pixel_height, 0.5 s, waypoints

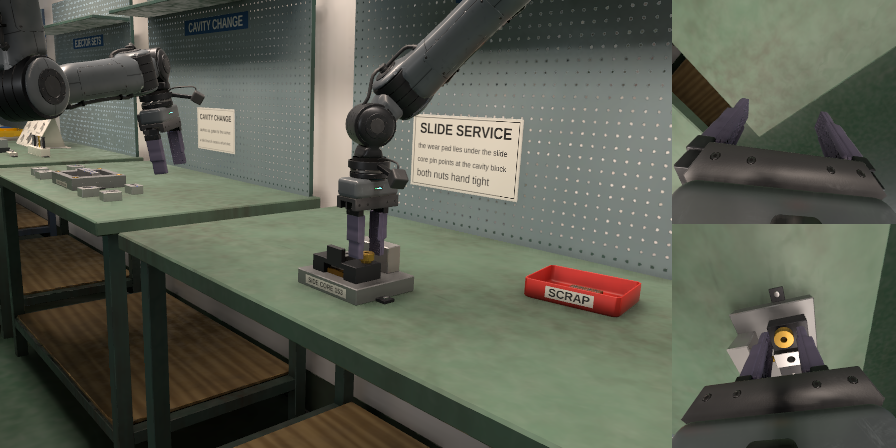R 57 256 1022, 0 100 0, -78 0 -62, 36. L -360 157 1359, 15 98 8, -14 10 -99, 94. Base. Camera 336, 0 20 98, 100 -2 0

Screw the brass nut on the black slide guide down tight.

R366248080500367500500 L169162180 B501500500
